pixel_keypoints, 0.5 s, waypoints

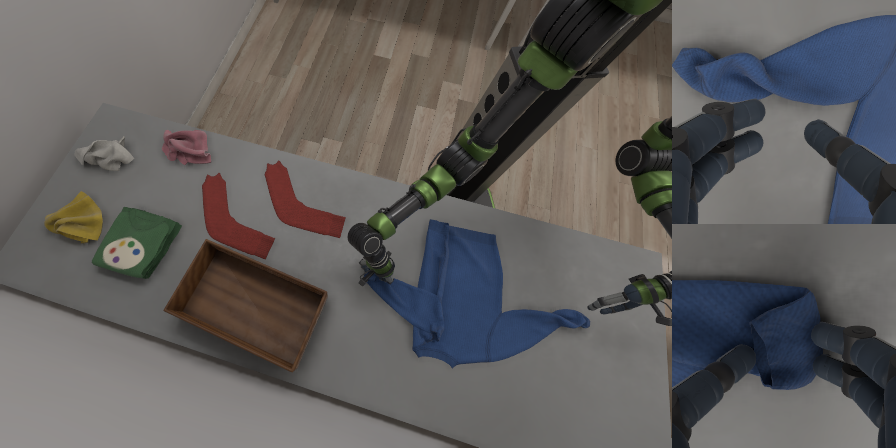R 131 161 1043, 0 34 94, -76 -61 22, 36, tips 0 -27 145, 12 26 147, -12 26 146. L 742 233 881, -36 53 77, -93 -11 -36, 25, tips 0 22 146, 12 -20 147, -12 -21 147. Base. Camera 1835, 1 -34 -94

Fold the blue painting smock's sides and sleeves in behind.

R544561499544577500534566497t500508500i500491500m500492500 L808599500754621498766622502t500500500i500500500m500500500 B500500500
